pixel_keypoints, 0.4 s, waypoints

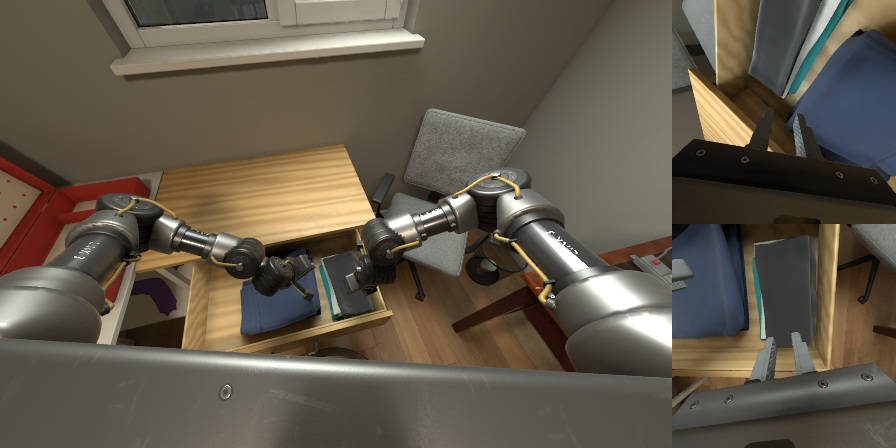R 65 188 705, -13 40 91, 91 -32 27, 23. L -94 152 748, 30 11 95, -77 62 17, 29. Base. Head 3 54. Camera 890, 0 -58 -81

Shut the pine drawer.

R538566472519582473533573480 L446601433461600442469583447 B500500500 E499500
